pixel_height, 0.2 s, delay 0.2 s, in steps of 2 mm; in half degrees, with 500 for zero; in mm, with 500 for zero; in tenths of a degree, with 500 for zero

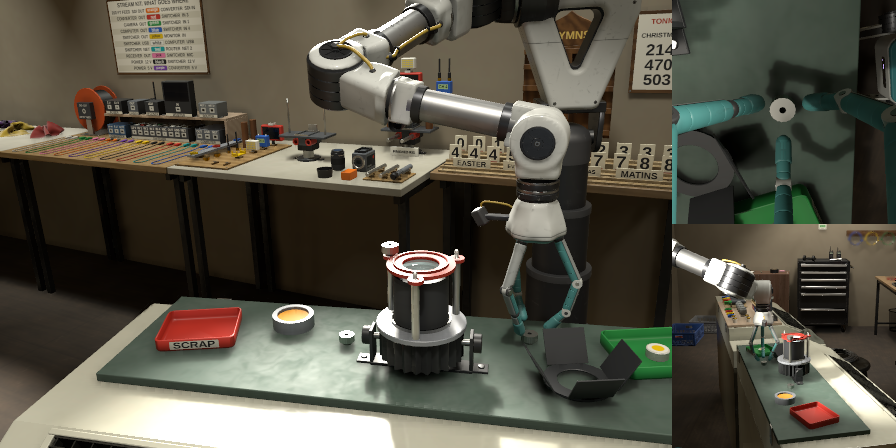R 280 473 881, 0 100 0, 77 0 64, 39, tips 0 -26 199, 23 12 199, -22 12 199. Base. Camera 1364, -2 32 95, 100 5 0

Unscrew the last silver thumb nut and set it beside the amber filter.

R532275485500592500503t500500500i501501500m498502501 B500500500
